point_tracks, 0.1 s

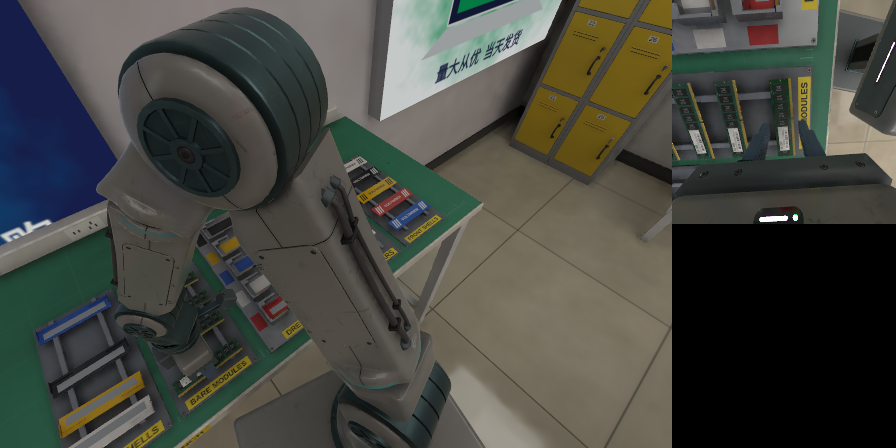R -246 254 615, 0 65 76, 67 56 -49, 41. Base. Camera 674, 0 -65 -76
0: (179.3, 334.0, 0.524)
1: (195.1, 347.5, 0.629)
2: (210.5, 372.6, 0.600)
base: (0.000, 0.000, 0.000)

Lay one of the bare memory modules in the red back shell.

0: (183.2, 337.1, 0.536)
1: (198.3, 349.8, 0.642)
2: (213.3, 374.7, 0.612)
